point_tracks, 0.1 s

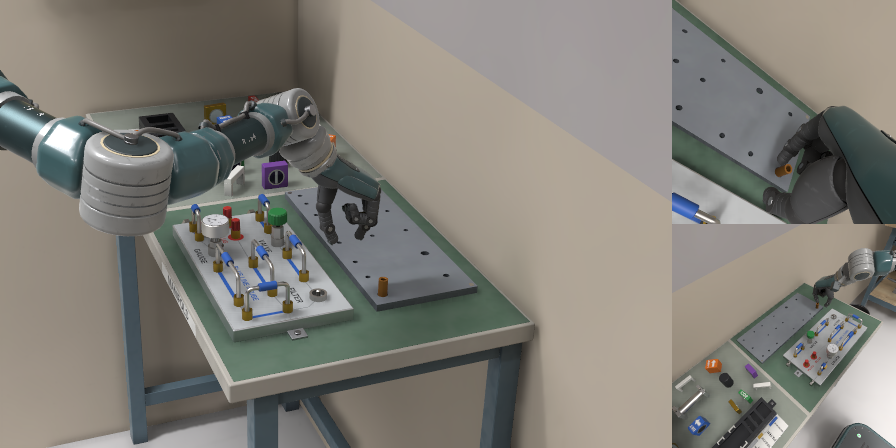R 16 14 1632, -4 90 44, 93 -13 35, 14, tips 16 26 124, 16 67 125, 7 43 73, -10 40 65, -21 39 59. Base. Camera 840, 2 -89 -45
0: (349.5, 156.5, 1.578)
1: (335.0, 234.0, 1.626)
2: (356.7, 230.8, 1.638)
3: (0.016, 0.026, 0.124)
4: (0.016, 0.067, 0.125)
5: (0.007, 0.043, 0.073)
6: (-0.010, 0.040, 0.065)
7: (-0.021, 0.039, 0.059)
base: (0.000, 0.000, 0.000)

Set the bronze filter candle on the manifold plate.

0: (379.5, 169.9, 1.569)
1: (366.7, 247.2, 1.617)
2: (384.4, 244.4, 1.627)
3: (0.016, 0.031, 0.123)
4: (0.016, 0.062, 0.124)
5: (0.006, 0.043, 0.073)
6: (-0.010, 0.041, 0.066)
7: (-0.021, 0.040, 0.059)
